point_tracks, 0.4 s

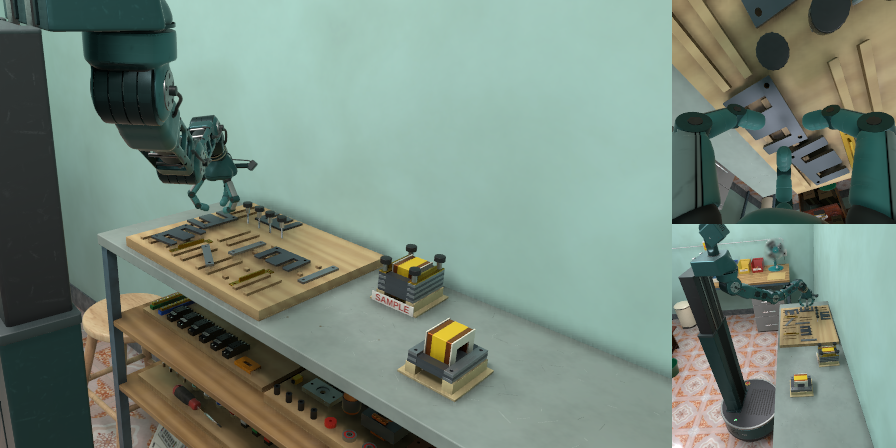R -310 -36 1696, -5 93 36, -22 34 -91, 46, tips 0 -32 137, 27 16 137, -27 16 137. Base. Camera 665, 5 -93 -36
0: (216.7, 165.5, 1.653)
1: (222.3, 205.3, 1.726)
2: (212.5, 213.4, 1.666)
3: (0.000, -0.032, 0.137)
4: (0.027, 0.016, 0.137)
5: (-0.027, 0.016, 0.137)
base: (0.000, 0.000, 0.000)

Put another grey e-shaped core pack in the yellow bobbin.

0: (216.8, 177.6, 1.664)
1: (222.5, 216.7, 1.738)
2: (212.8, 225.1, 1.677)
